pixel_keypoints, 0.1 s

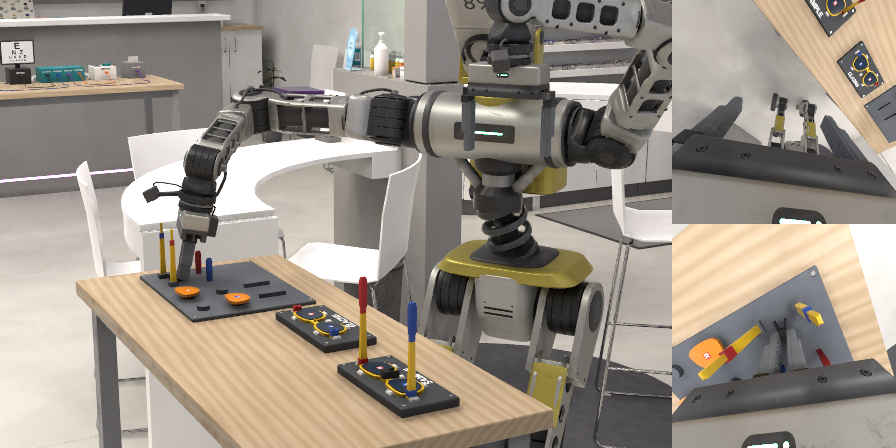R -284 89 2084, -20 96 19, -21 -23 95, 10. L 254 -117 1669, 0 97 23, -86 -11 49, 110. Camera 583, 0 -97 -23

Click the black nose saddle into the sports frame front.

R359468499348563501347560497 L671261500628377500710387500
